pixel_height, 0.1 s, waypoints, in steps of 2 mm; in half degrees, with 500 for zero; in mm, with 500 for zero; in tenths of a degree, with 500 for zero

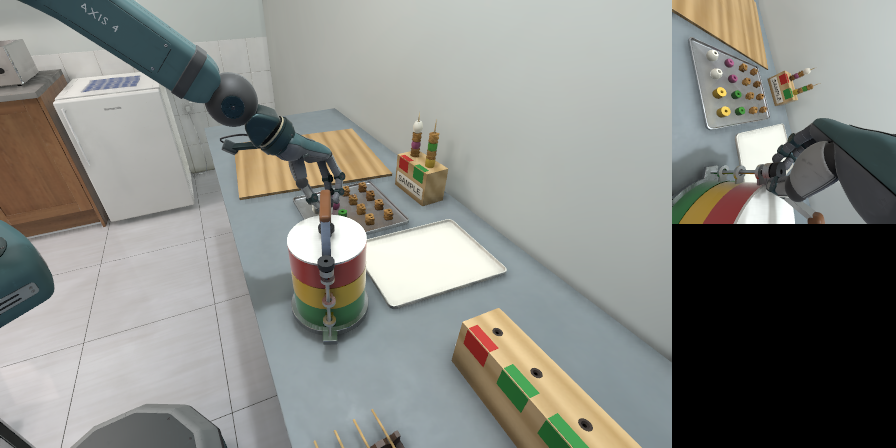R -29 344 557, 29 91 -29, 70 0 71, 19, tips 15 29 125, 24 62 126, 6 65 126. Base. Camera 1382, -1 58 81, 100 2 0

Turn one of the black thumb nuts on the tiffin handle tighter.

R324199519500500500483t503525491i498488496m499486495 B500500499
